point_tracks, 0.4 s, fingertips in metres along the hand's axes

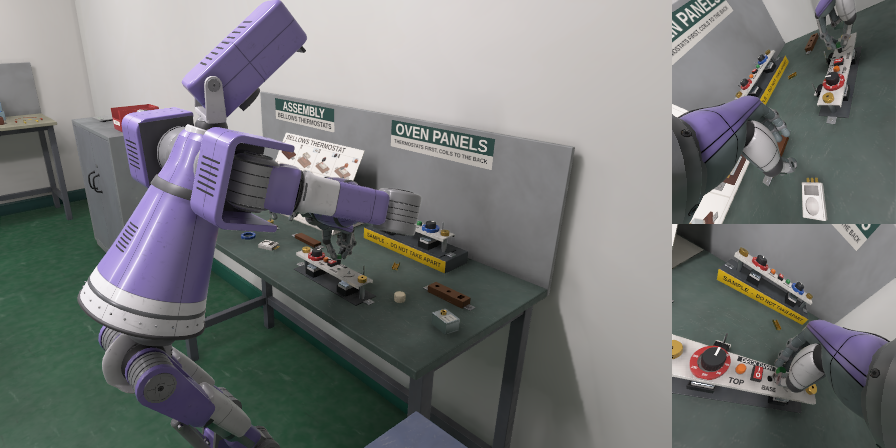R 6 83 1384, 4 92 39, 90 -20 38, 9, tips 15 36 124, 24 58 126, 7 60 125, -10 43 56. L -167 -25 1597, 1 93 37, -100 -2 8, 35, tips 15 -22 124, 24 -72 125, 6 -72 125, -10 -40 66. Base. Camera 1493, 0 -93 -37
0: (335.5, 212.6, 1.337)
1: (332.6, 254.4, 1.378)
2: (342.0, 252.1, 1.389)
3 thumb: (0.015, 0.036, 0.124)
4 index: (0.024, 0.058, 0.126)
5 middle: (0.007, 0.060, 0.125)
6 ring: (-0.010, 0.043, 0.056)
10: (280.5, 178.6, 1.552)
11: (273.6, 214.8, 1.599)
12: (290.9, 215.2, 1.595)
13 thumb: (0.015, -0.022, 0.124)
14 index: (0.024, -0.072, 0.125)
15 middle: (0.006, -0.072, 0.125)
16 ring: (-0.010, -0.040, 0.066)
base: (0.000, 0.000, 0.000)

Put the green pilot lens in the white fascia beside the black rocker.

0: (334.9, 214.6, 1.340)
1: (334.1, 255.8, 1.383)
2: (340.6, 254.1, 1.390)
3 thumb: (0.017, 0.043, 0.122)
4 index: (0.023, 0.053, 0.124)
5 middle: (0.007, 0.059, 0.124)
10: (280.5, 178.7, 1.552)
11: (273.6, 214.9, 1.599)
12: (290.9, 215.3, 1.595)
13 thumb: (0.015, -0.021, 0.124)
14 index: (0.024, -0.071, 0.125)
15 middle: (0.006, -0.071, 0.125)
